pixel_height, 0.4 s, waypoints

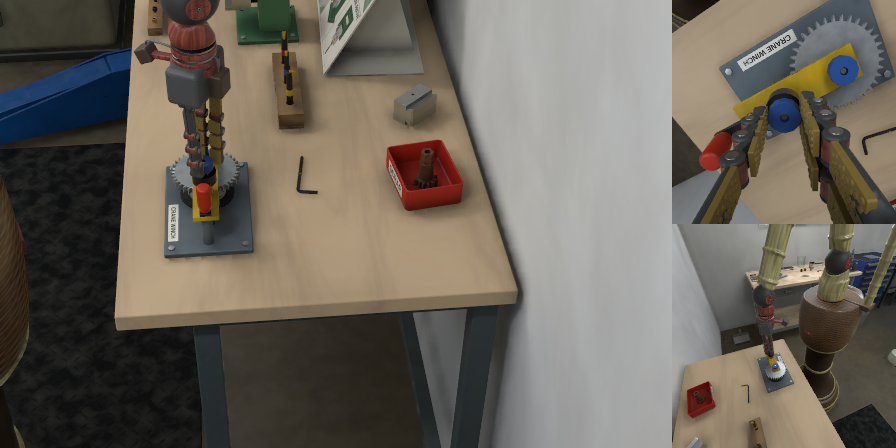R -193 1041 1335, -1 100 0, 36 0 93, 29. Camera 1181, 1 66 75, 100 -1 0

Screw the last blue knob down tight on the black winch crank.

R201156139499606500490
